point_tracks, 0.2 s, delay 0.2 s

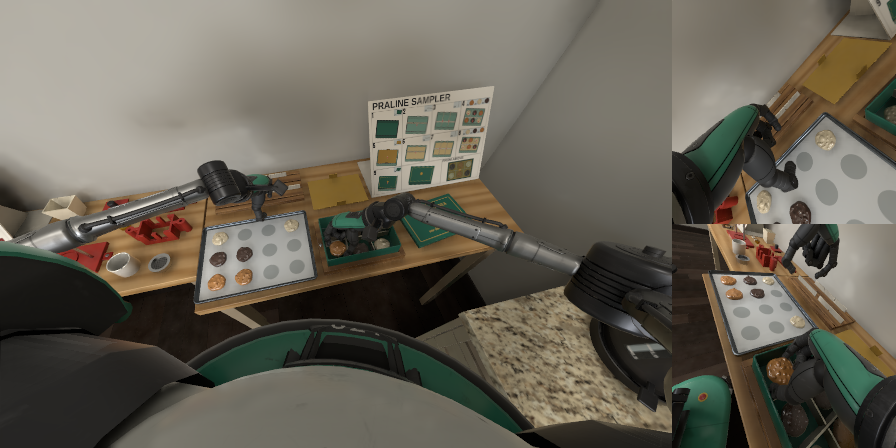R 5 65 627, -20 75 63, -83 -47 29, 27, tips 15 17 124, 14 76 125, 7 43 71, -10 41 62, -21 39 57. L -190 -48 622, 0 57 82, -5 82 -57, 35, tips 15 -12 111, 15 -82 112, 6 -43 74, -10 -40 66, -21 -39 60. Base. Head 8 56. Camera 610, 0 -56 -83
0: (346.7, 213.1, 0.551)
1: (343.9, 250.6, 0.620)
2: (329.8, 242.2, 0.634)
3: (0.015, 0.017, 0.124)
4: (0.014, 0.076, 0.125)
5: (0.007, 0.043, 0.071)
6: (-0.010, 0.041, 0.062)
7: (-0.021, 0.039, 0.057)
10: (253.8, 173.3, 0.523)
11: (264.3, 213.6, 0.607)
12: (268.7, 198.1, 0.638)
13: (0.015, -0.012, 0.111)
14: (0.015, -0.082, 0.112)
15: (0.006, -0.043, 0.074)
16: (-0.010, -0.040, 0.066)
17: (-0.021, -0.039, 0.060)
base: (0.000, 0.000, 0.000)
head: (0.139, 0.971)

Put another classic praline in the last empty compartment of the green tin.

0: (344.9, 217.1, 0.564)
1: (340.6, 252.5, 0.634)
2: (331.1, 246.8, 0.644)
3: (0.015, 0.020, 0.124)
4: (0.016, 0.074, 0.125)
10: (253.4, 173.4, 0.523)
11: (264.1, 213.7, 0.607)
12: (268.4, 198.2, 0.638)
13: (0.015, -0.013, 0.111)
14: (0.015, -0.081, 0.111)
